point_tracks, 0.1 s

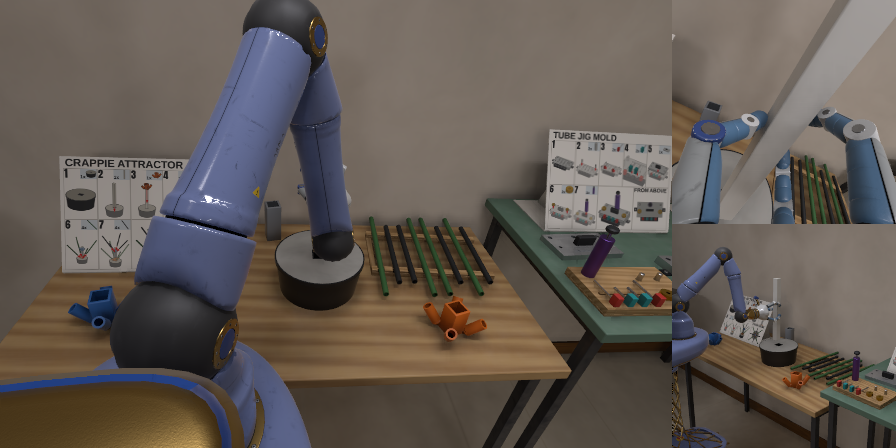R -21 -97 874, -6 -49 87, 100 -2 6, 45, tips 0 -28 147, 27 15 146, -29 15 146. Base. Camera 704, 8 -84 -53
0: (328.3, 204.4, 0.769)
1: (311.4, 180.7, 0.871)
2: (339.9, 180.4, 0.876)
3: (0.000, -0.028, 0.147)
4: (0.027, 0.015, 0.146)
5: (-0.029, 0.015, 0.146)
base: (0.000, 0.000, 0.000)

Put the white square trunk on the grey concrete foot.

0: (326.7, 211.3, 0.789)
1: (316.5, 184.2, 0.889)
2: (338.0, 185.5, 0.892)
3: (0.000, -0.011, 0.141)
4: (0.023, 0.005, 0.144)
5: (-0.023, 0.004, 0.143)
